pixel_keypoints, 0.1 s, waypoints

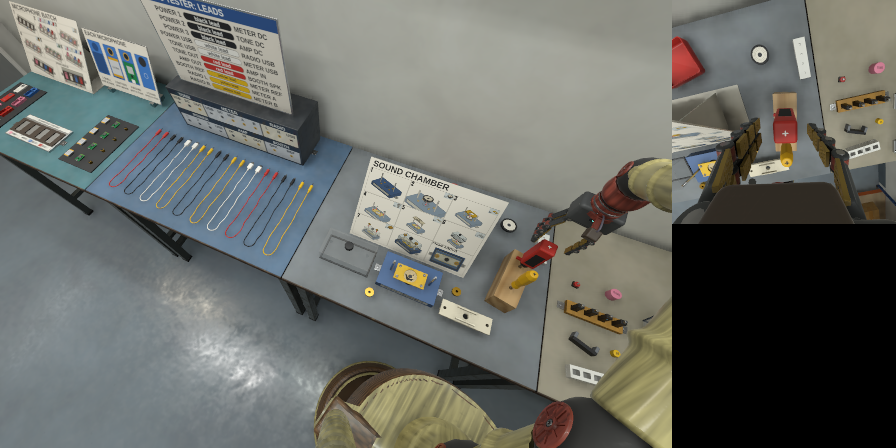R 597 47 815, 0 48 88, 82 49 -27, 75. Base. Camera 987, 0 -48 -88

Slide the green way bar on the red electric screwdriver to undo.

R738499540691517534726542536 B500501500
